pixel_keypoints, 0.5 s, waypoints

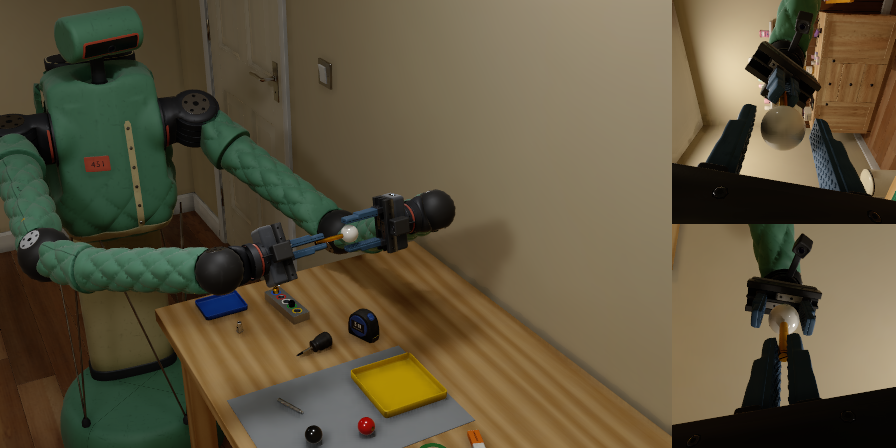R -35 36 1638, 85 -24 47, -31 -95 7, 8. L 28 20 1673, -85 23 -47, 11 96 27, 47. Camera 1117, -2 -90 -44

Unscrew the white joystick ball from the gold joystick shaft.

R426550500483533499479520502 L561493500512520497513507502
